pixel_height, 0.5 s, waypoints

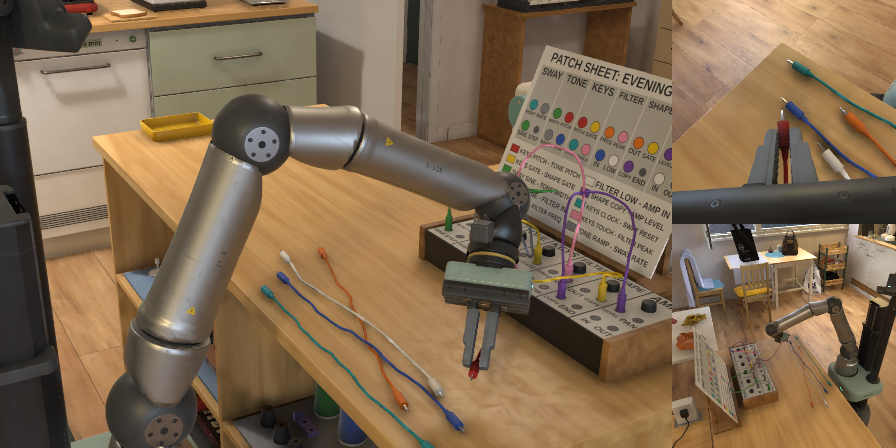R 181 611 1007, -20 73 -65, -95 1 30, 10. Base. Camera 677, 0 39 92, 100 0 0

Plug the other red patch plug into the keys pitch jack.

R483263167536518470490 B500500500
